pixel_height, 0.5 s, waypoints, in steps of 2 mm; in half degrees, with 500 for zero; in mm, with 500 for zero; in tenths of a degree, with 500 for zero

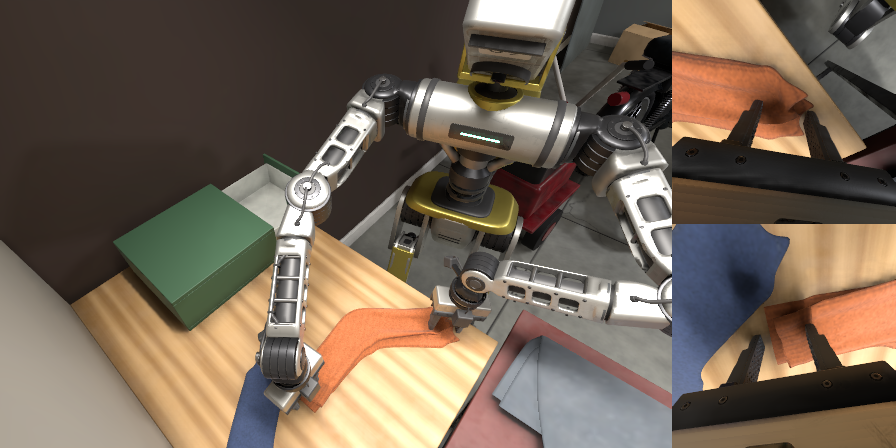R -81 759 259, 7 99 10, 59 -12 80, 52. L 237 759 400, -12 99 1, 99 12 -9, 52. Base. Camera 1576, -1 72 69, 100 2 0

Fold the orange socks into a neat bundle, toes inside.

R309383406500500499456 L436324407500500500470 B500500500
